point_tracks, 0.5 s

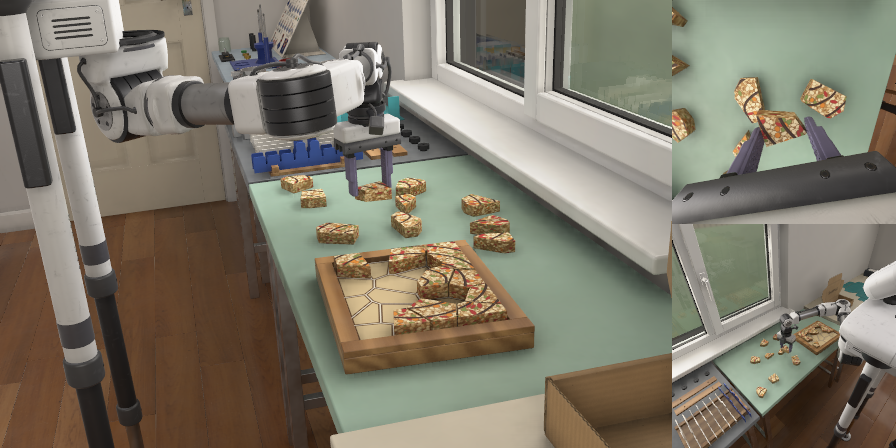R 62 -70 1412, 7 93 37, -92 21 -34, 56. Base. Camera 542, -7 -93 -37
0: (365.3, 120.0, 1.367)
1: (387.8, 180.4, 1.425)
2: (350.1, 188.4, 1.399)
base: (0.000, 0.000, 0.000)

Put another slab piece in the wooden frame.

0: (366.8, 139.4, 1.250)
1: (379.1, 201.6, 1.325)
2: (361.8, 216.9, 1.264)
